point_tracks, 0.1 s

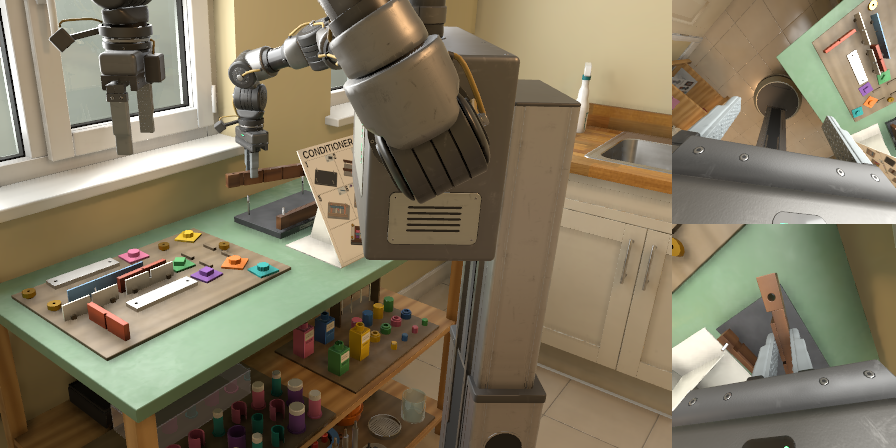R -232 -143 1762, -3 92 38, -53 -34 78, 17. L -286 -128 917, -2 92 38, -2 -38 92, 110. Base. Camera 693, 2 -92 -38
0: (250.1, 128.4, 1.716)
1: (253.8, 172.9, 1.747)
2: (248.1, 169.2, 1.776)
10: (126.9, 47.6, 0.871)
11: (146.7, 122.7, 0.977)
12: (122.6, 146.0, 0.857)
base: (0.000, 0.000, 0.000)

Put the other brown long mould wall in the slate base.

0: (256.6, 129.0, 1.737)
1: (259.9, 171.9, 1.777)
2: (255.3, 170.2, 1.790)
10: (127.1, 48.7, 0.871)
11: (147.0, 123.8, 0.977)
12: (122.9, 147.1, 0.857)
base: (0.000, 0.000, 0.001)
